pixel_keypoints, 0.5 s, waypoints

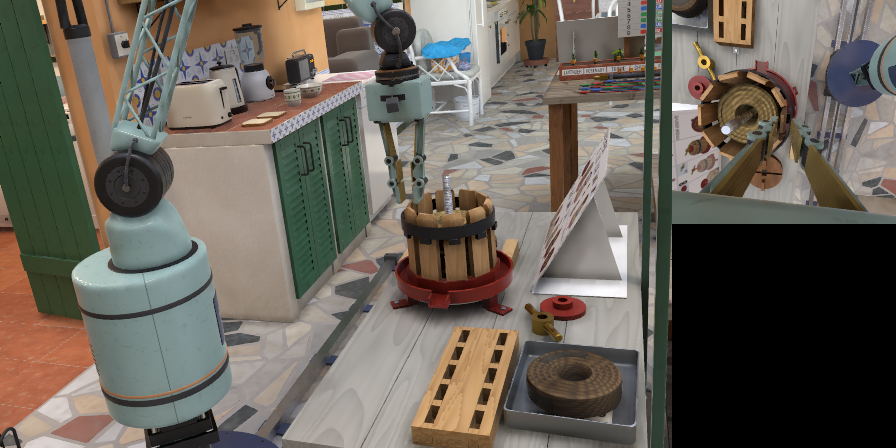R 157 -71 1499, 13 94 32, -91 -2 42, 25. Base. Camera 690, -13 -94 -33

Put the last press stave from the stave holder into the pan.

R576357519589440512572435525 B500500500
